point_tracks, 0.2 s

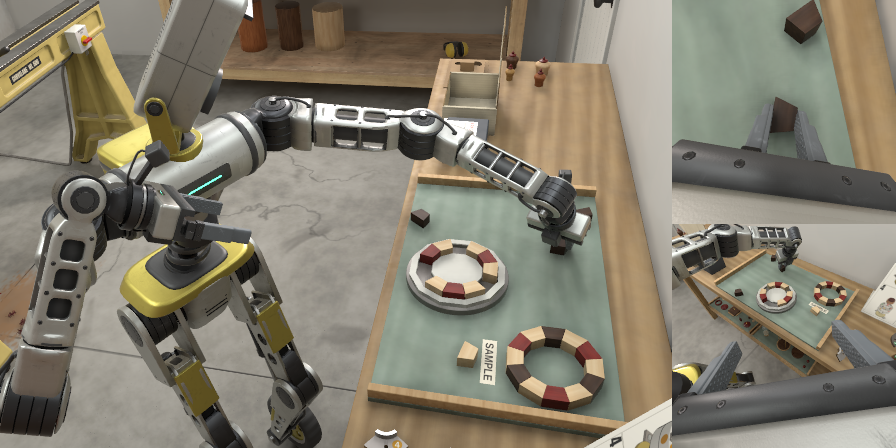R -162 -5 920, 81 15 56, 49 35 -80, 110. L 477 35 1312, 36 40 84, 79 34 -51, 27. Base. Camera 925, -7 -78 -63
0: (146.2, 206.5, 0.852)
1: (211.6, 205.4, 0.972)
2: (241.9, 236.0, 0.868)
10: (556.7, 216.1, 1.211)
11: (571.1, 243.4, 1.300)
12: (549.5, 235.6, 1.324)
base: (0.000, 0.000, 0.000)

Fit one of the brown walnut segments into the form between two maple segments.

10: (557.8, 210.1, 1.202)
11: (570.0, 237.1, 1.294)
12: (552.8, 231.0, 1.312)
